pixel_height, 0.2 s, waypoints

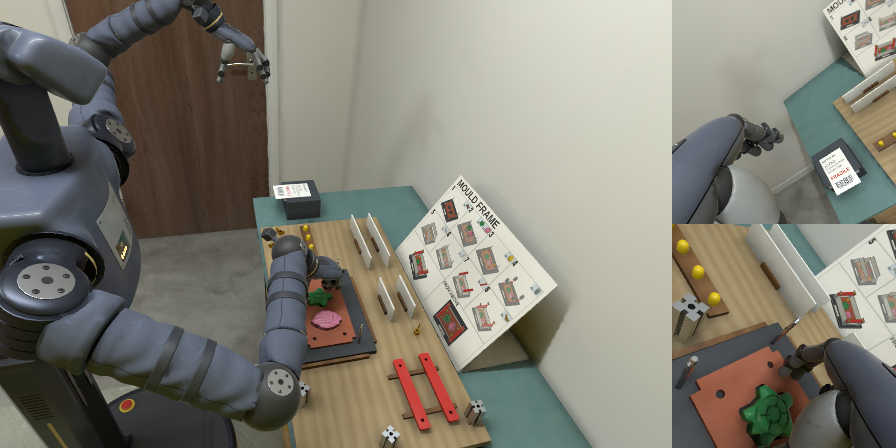R 12 780 725, 0 100 0, 74 0 68, 74, tips 15 4 124, 24 90 126, 7 96 125, -10 40 64, -22 40 58. L -216 398 1099, 0 100 0, -97 0 -24, 96, tips 15 12 123, 21 -106 124, 4 -106 125, -13 -107 122, -28 -104 102. Base. Camera 847, 4 62 79, 100 -7 0

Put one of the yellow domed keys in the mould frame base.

R318286078500500500496t500499500i500499500m500493500r500500501l501500501 L242078450 B500500500
